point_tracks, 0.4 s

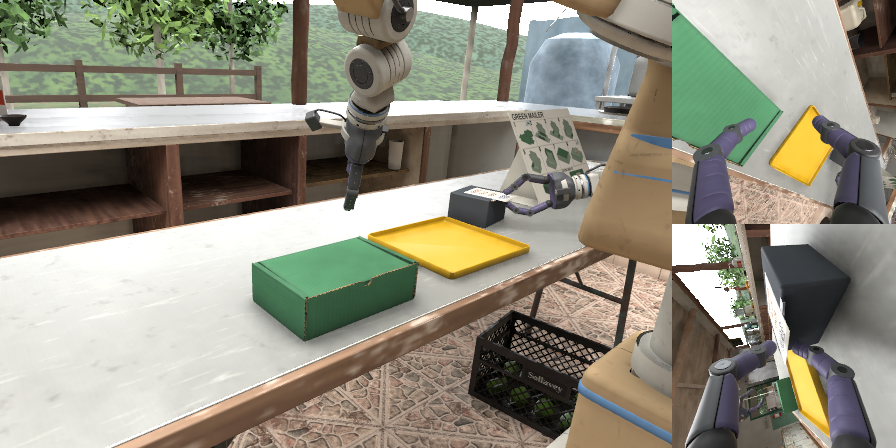R 444 -66 1199, -96 15 23, 18 97 13, 18, tips 0 -17 146, 0 17 147. L 24 -67 799, -13 60 79, 8 -79 61, 66, tips 0 42 147, 0 -41 147. Base. Camera 1183, 4 -95 -32
0: (559.9, 188.9, 1.171)
1: (508.4, 189.6, 1.196)
2: (510.4, 204.1, 1.201)
3: (0.000, -0.017, 0.146)
4: (0.000, 0.017, 0.147)
10: (361.7, 130.4, 0.705)
11: (351.0, 165.5, 0.826)
12: (347.6, 203.1, 0.773)
13: (0.000, 0.042, 0.147)
14: (0.000, -0.041, 0.147)
base: (0.000, 0.000, 0.000)

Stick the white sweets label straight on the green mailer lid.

0: (559.8, 189.0, 1.171)
1: (508.7, 192.4, 1.197)
2: (510.0, 201.4, 1.200)
3: (0.000, -0.009, 0.146)
4: (0.000, 0.010, 0.147)
10: (361.8, 130.3, 0.705)
11: (351.0, 165.5, 0.826)
12: (347.6, 203.2, 0.773)
